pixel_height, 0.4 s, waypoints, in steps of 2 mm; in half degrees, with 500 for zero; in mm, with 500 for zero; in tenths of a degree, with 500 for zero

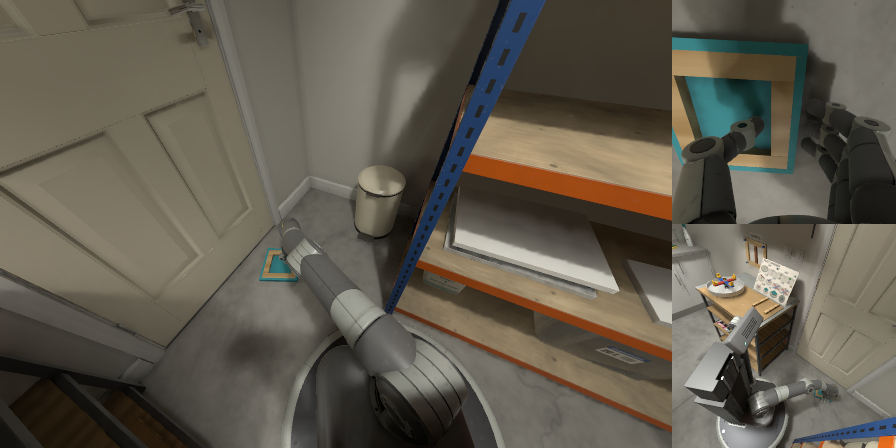R -219 1047 669, -4 100 0, 100 4 -3, 54, tips 0 -39 175, 30 38 178, 0 38 178, -30 37 178. Base. Camera 1081, 0 74 67, 100 0 0

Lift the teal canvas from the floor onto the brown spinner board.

R295262012500500500501t500499500i500500500m500500501r500500500 B500500501
